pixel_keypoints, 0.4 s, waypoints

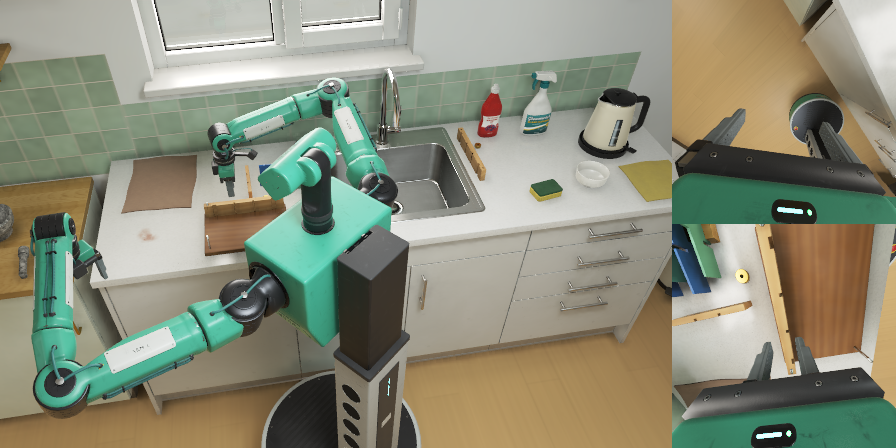R -348 -116 1974, 3 72 70, 15 69 -71, 34. L -640 161 1505, 2 72 70, 65 -54 53, 110. Base. Camera 1408, -2 -72 -70

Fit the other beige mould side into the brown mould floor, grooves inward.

R389401497395436498395451497 L232546500270571500225617500 B500500500
